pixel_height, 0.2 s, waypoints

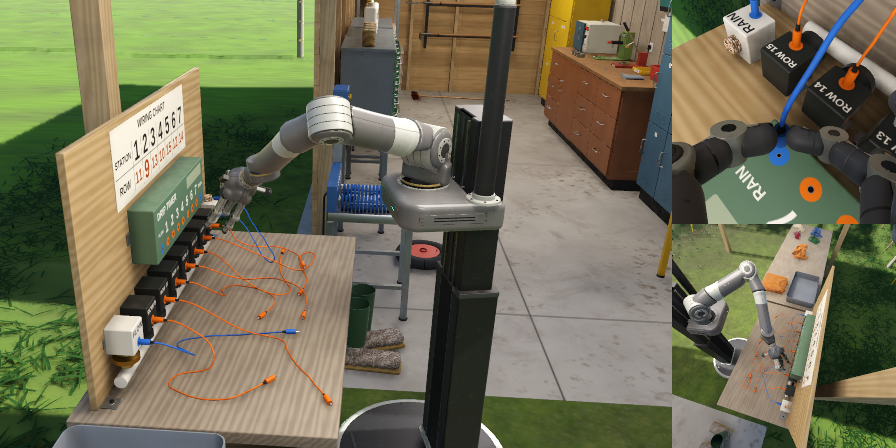R -344 738 1993, -55 58 60, -4 70 -71, 6, tips 0 -17 158, 30 96 176, 0 12 161, -30 95 176. Base. Camera 1005, 1 38 93, 100 -3 0

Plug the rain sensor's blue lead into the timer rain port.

R216197269500501499494t500511493i500500500m500481488r500500500 B500500500
